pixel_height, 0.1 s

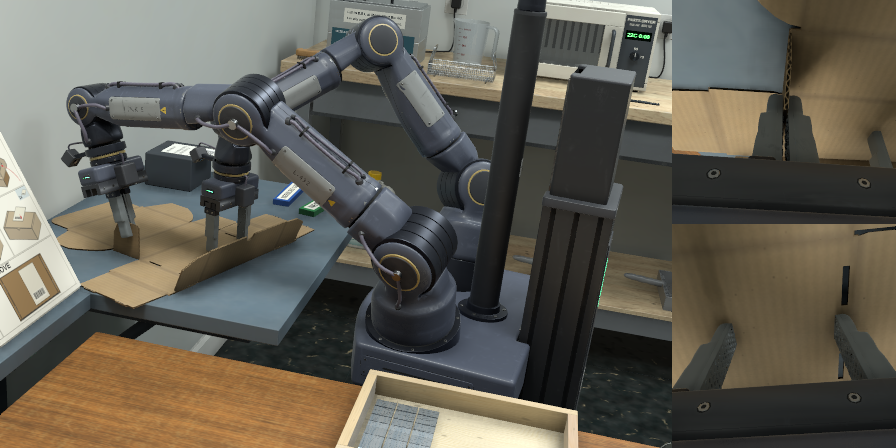R -148 602 1543, 0 100 0, 55 0 84, 76. L -313 566 1457, 32 93 -18, 55 -2 84, 2. Base. Camera 617, 3 34 94, 100 -9 0

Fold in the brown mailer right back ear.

R226243005499499500500 L127231047499500499498 B500500500
